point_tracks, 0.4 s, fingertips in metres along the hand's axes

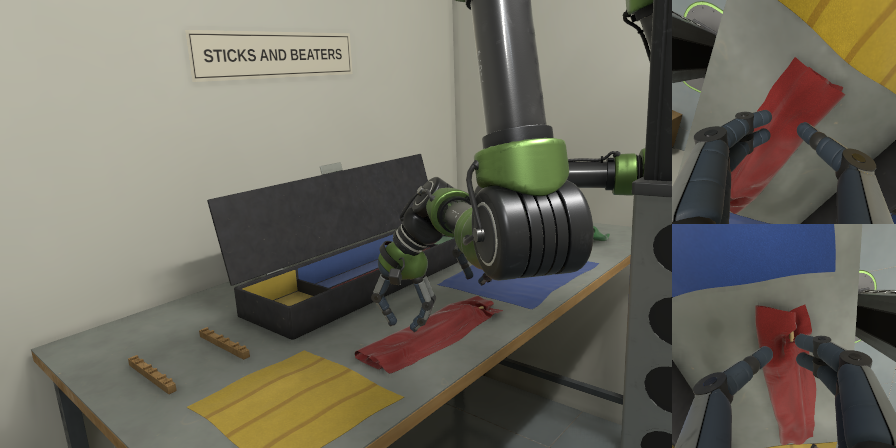R 309 110 1171, 8 97 23, 63 13 -77, 25, tips 0 -21 145, 12 21 147, -12 21 147. L 128 178 1002, 6 96 27, -93 -5 38, 28, tips 0 23 146, 12 -22 147, -12 -22 147. Base. Camera 1295, -8 -97 -24
0: (475.2, 220.2, 1.143)
1: (467.9, 271.3, 1.188)
2: (484.7, 275.5, 1.154)
3 thumb: (0.000, -0.021, 0.145)
4 index: (0.012, 0.021, 0.147)
5 middle: (-0.012, 0.021, 0.147)
10: (401.6, 257.7, 0.970)
11: (390.8, 316.7, 1.011)
12: (415.7, 319.6, 0.993)
13 thumb: (0.000, 0.023, 0.146)
14 index: (0.012, -0.022, 0.147)
15 middle: (-0.012, -0.022, 0.147)
base: (0.000, 0.000, 0.000)

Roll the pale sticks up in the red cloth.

0: (481.8, 218.1, 1.150)
1: (474.9, 268.8, 1.196)
2: (491.0, 273.2, 1.160)
10: (407.8, 263.2, 0.967)
11: (395.3, 323.8, 1.001)
12: (420.9, 323.6, 0.997)
